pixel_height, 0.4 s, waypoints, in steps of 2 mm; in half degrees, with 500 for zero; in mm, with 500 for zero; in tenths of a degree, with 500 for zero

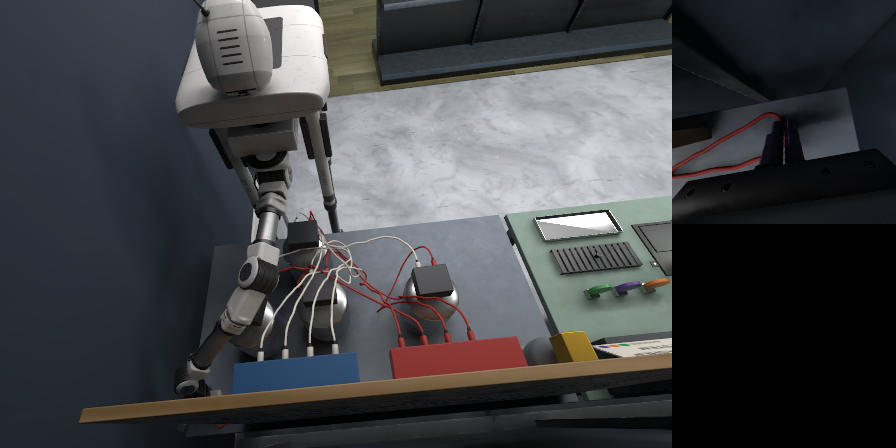R -500 1155 14, 5 91 -42, -99 0 -11, 5. Base. Camera 1910, -8 84 54, 100 9 0

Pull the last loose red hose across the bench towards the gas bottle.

R195407456496500500495 B500500500
